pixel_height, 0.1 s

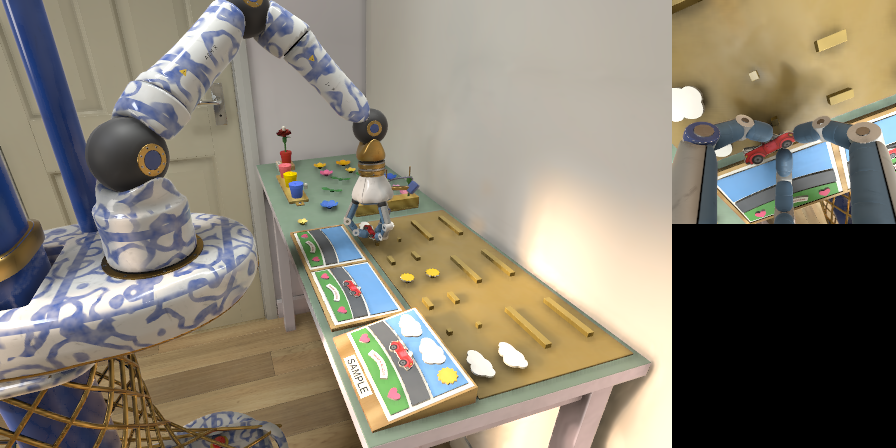R 75 446 834, 3 99 -11, -56 -7 -83, 24, tips 0 -21 133, 17 10 132, -17 10 132. Base. Camera 470, -1 44 90, 100 3 0

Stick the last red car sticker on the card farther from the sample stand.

R371236024500500500499t500500500i500500500m500500500 B500500500
